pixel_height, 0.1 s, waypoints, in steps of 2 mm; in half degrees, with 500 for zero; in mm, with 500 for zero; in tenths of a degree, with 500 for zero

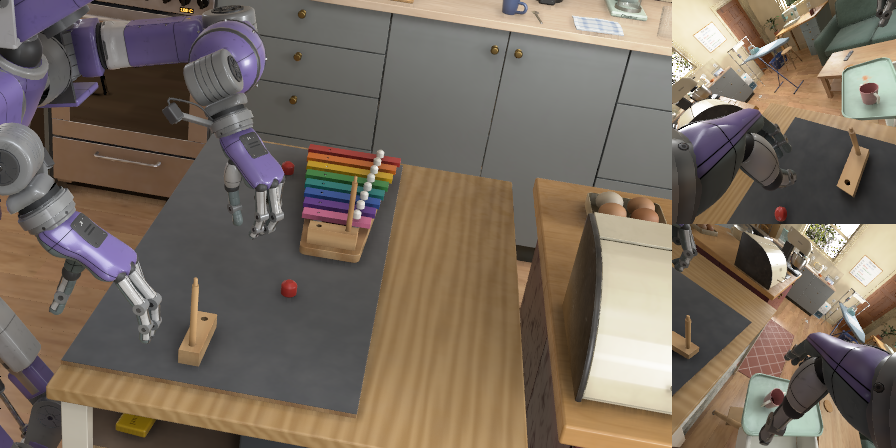R -202 670 951, 0 100 0, 99 0 -14, 96, tips 15 -12 123, 21 106 124, 4 106 125, -13 107 122. L -52 692 1253, 0 100 1, -77 -1 64, 26, tips 15 -26 125, 24 -67 126, 6 -67 125, -10 -40 66. Base. Camera 1767, 6 48 88, 99 -12 0

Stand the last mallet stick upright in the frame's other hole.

R103313548500500500500 L225238534499515500499t500500500i500500500m500500500r500500500 B500500500
